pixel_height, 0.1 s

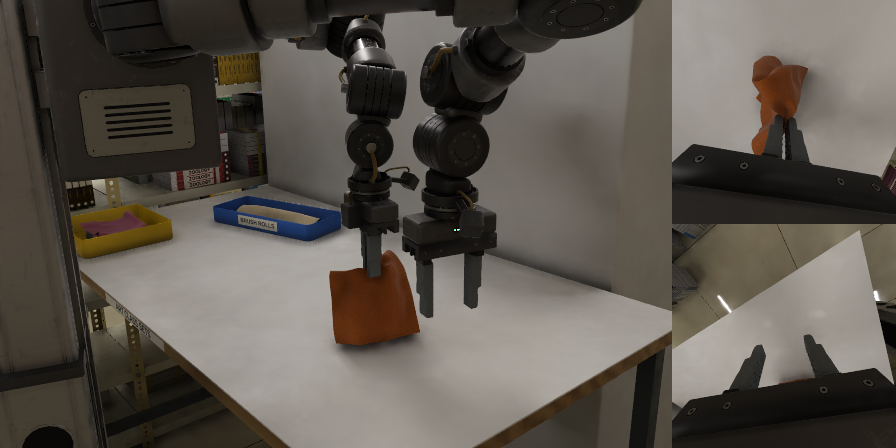R 134 354 796, 0 100 1, -93 1 -36, 55. L 44 387 1019, 0 100 0, 39 0 -92, 6. Base. Camera 514, -1 29 96, 100 4 0

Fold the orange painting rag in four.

R448301161 L370254149500499500501 B500500500
